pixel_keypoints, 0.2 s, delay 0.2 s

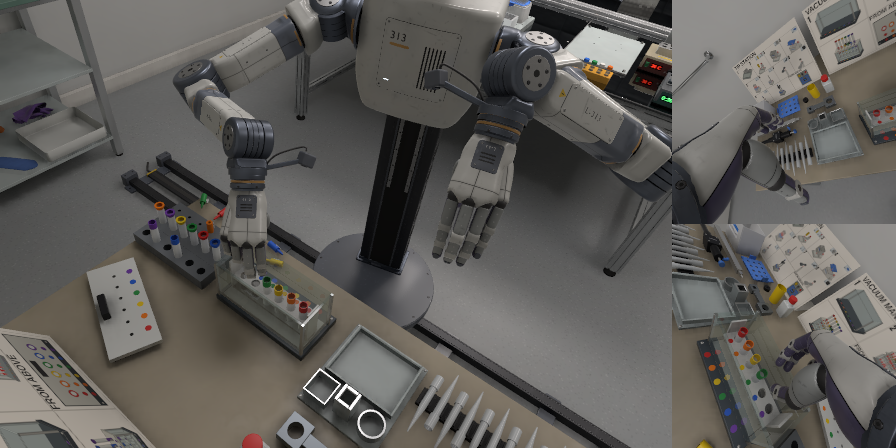R -143 69 841, -5 74 67, 3 67 -74, 25, tips 15 27 125, 24 67 125, 7 67 125, -10 40 66, -21 39 59. L 168 2 675, -9 70 71, 37 -63 68, 96, tips 15 12 123, 21 -106 124, 4 -106 125, -13 -107 122, -28 -104 102. Camera 1593, 9 -70 -71

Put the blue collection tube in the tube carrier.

R371440533381506528376531522t500498500i500502500m500501500r500500500l500500500 L637402500620464500604539500
